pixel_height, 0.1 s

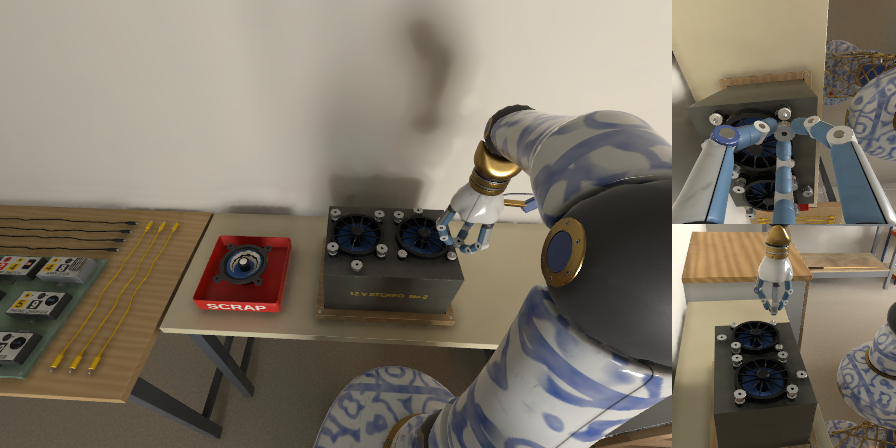R 261 466 394, 0 100 1, -62 1 -79, 19, tips 0 -17 146, 15 9 146, -15 9 146. Base. Camera 711, 0 73 69, 100 0 0

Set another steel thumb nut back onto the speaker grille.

R458240242500500500485t500511495i486492493m513493493 B500500500
